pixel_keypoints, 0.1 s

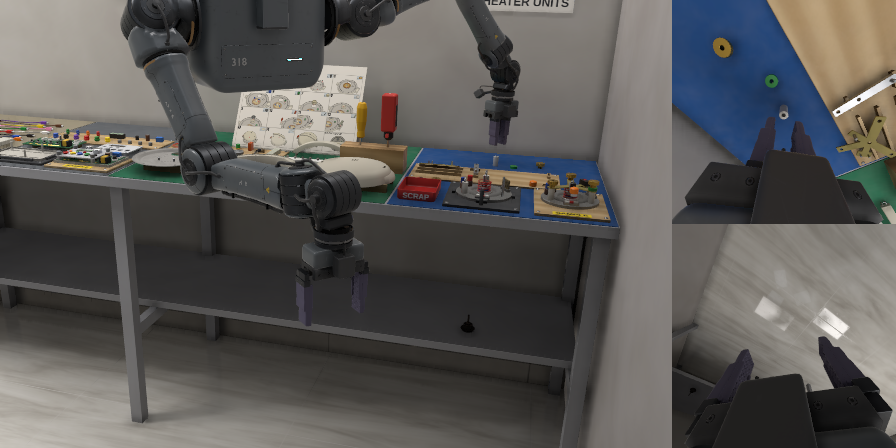R -6 148 1176, -2 94 34, -86 15 -48, 94. L 494 -255 2090, -3 94 33, -87 15 -48, 26. Base. Camera 531, 2 -94 -34

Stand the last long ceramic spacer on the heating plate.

R496530500 L664318500654377500665374500 B500500500
